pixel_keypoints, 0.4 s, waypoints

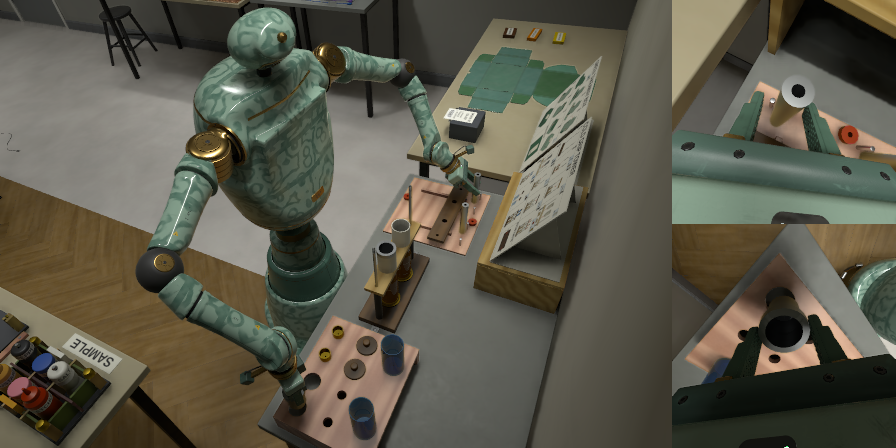R -106 409 1152, 11 69 72, -53 -57 63, 55. L 501 -132 1673, 76 55 34, -22 72 -66, 46. Base. Camera 1234, -11 -69 -72

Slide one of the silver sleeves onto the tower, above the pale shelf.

R455654507471706509458677503 L617416501639450509639441494 B500500500
